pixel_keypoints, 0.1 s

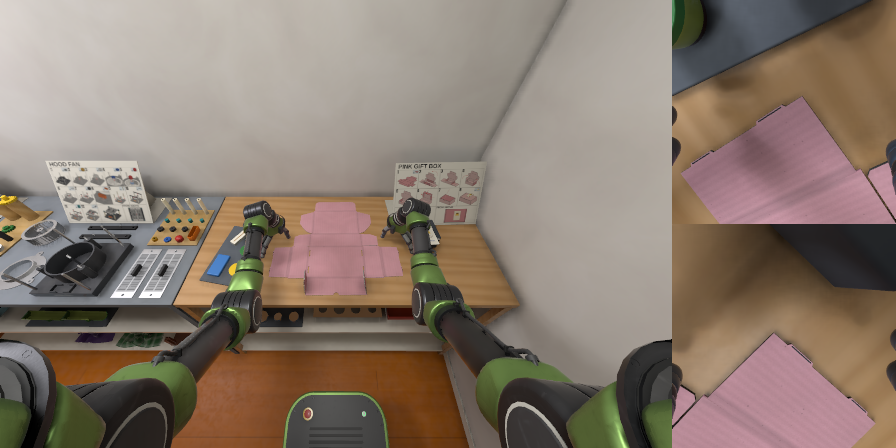R 269 79 984, 19 69 70, 75 36 -55, 126, tips 0 -75 145, 12 74 147, -12 74 147. L -264 90 975, -17 72 68, 63 -45 64, 126, tips 0 75 145, 12 -74 147, -12 -74 147. Base. Head 0 48. Camera 838, 0 -67 -75

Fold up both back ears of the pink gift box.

R560498502546517502574538501t500500500i500500500m500500500 L438501503t500500500 B500500500 E501500
